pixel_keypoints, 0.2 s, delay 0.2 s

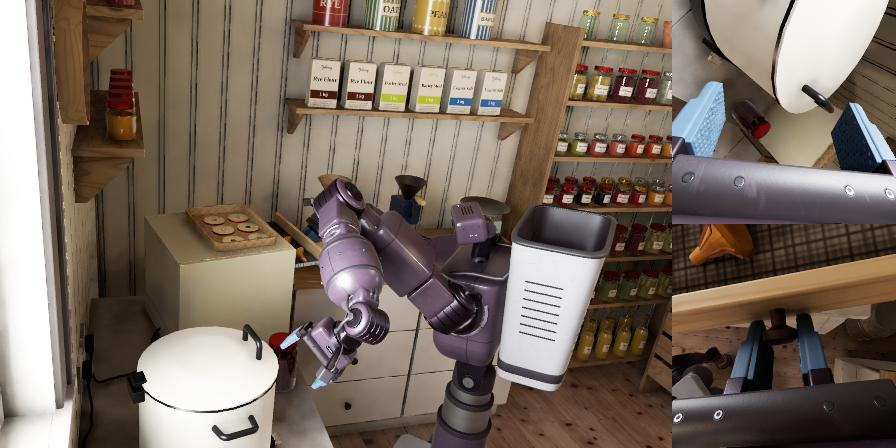R -105 57 2114, -70 71 -11, -50 -37 78, 24. L -65 281 1264, -71 52 47, -61 -79 -5, 94. Camera 1999, 11 -92 -37

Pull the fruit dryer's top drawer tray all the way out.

R512483519490520524487517515 L510664500451670500485734500
